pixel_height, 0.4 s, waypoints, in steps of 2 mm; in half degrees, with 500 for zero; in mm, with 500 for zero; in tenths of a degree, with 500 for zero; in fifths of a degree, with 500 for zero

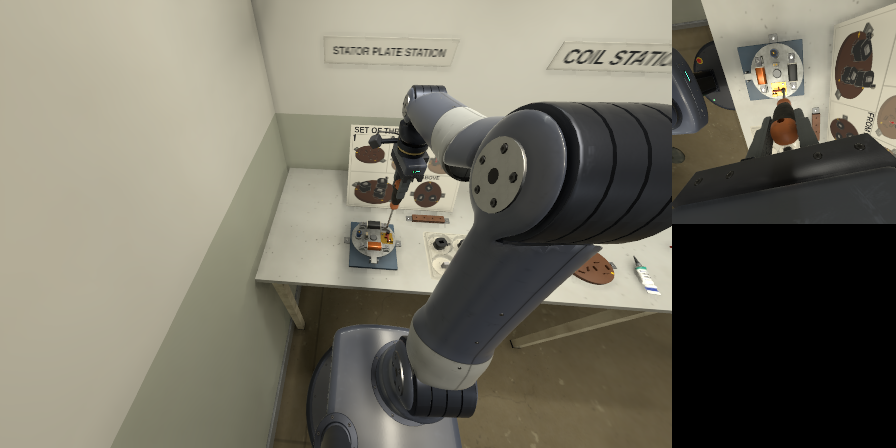R 173 433 450, 0 100 -1, -11 1 99, 31. Base. Head 6 53. Camera 1531, 0 79 61, 100 0 0

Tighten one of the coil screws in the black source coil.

R397183548500400500469 B500500500 E500500
